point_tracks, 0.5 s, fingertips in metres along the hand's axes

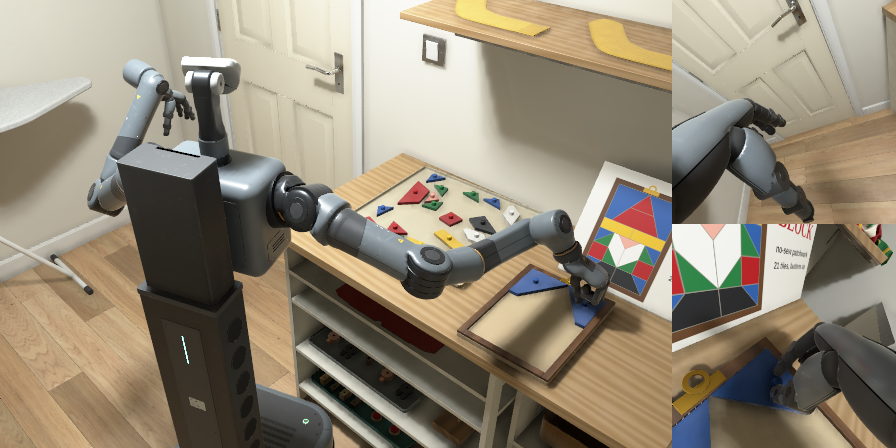R 600 182 1575, 4 82 57, 88 24 -41, 4, tips 16 32 124, 25 60 125, 6 44 70, -13 41 62. L -483 -307 2008, 3 82 57, -42 53 -74, 96, tips 17 13 122, 29 -106 123, 6 -107 125, -18 -107 121. Base. Camera 1105, -3 -82 -57
0: (594.4, 259.3, 1.507)
1: (579.9, 297.5, 1.580)
2: (590.4, 300.4, 1.570)
3 thumb: (0.016, 0.032, 0.124)
4 index: (0.025, 0.060, 0.125)
5 middle: (0.006, 0.044, 0.070)
6 ring: (-0.013, 0.041, 0.062)
10: (170.4, 85.6, 1.940)
11: (165.6, 130.5, 1.965)
12: (188.1, 114.8, 2.051)
13 thumb: (0.017, 0.013, 0.122)
14 index: (0.029, -0.106, 0.123)
15 middle: (0.006, -0.107, 0.125)
16 ring: (-0.018, -0.107, 0.121)
base: (0.000, 0.000, 0.000)

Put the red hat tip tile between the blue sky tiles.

0: (589.4, 247.4, 1.501)
1: (572.9, 286.1, 1.575)
2: (587.8, 289.3, 1.563)
3 thumb: (0.017, 0.025, 0.124)
4 index: (0.026, 0.068, 0.125)
5 middle: (0.006, 0.044, 0.074)
6 ring: (-0.013, 0.040, 0.066)
10: (170.4, 85.6, 1.940)
11: (165.5, 130.5, 1.966)
12: (188.1, 114.8, 2.052)
